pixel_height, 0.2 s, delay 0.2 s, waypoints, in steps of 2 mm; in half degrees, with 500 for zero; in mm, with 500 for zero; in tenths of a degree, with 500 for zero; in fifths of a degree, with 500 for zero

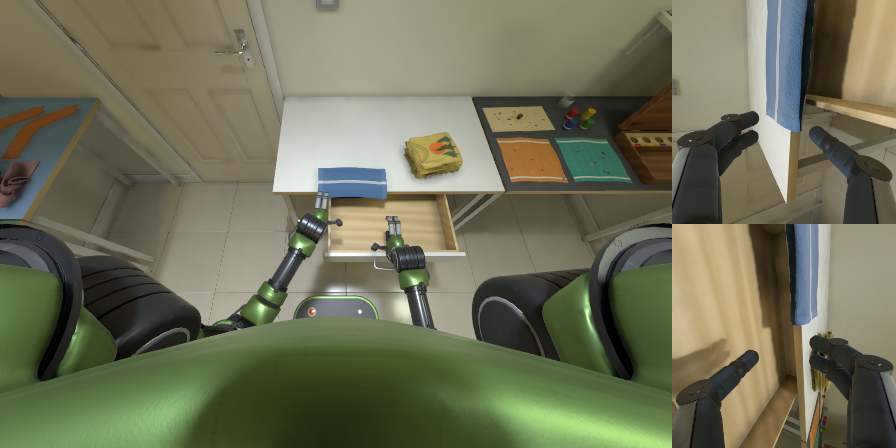R 203 783 337, -1 44 90, 0 -90 44, 55, tips 0 -37 146, 12 36 146, -12 35 147. L -48 769 433, 12 40 91, -5 92 -40, 55, tips 0 37 145, 12 -35 147, -12 -36 147. Base. Head 0 66. Camera 1602, 0 91 41, 100 0 0

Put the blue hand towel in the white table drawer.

R382211401515498500499t500500500i500500500m500501500 L323204404506500499501t500500500i500500500m500500500 B500500500
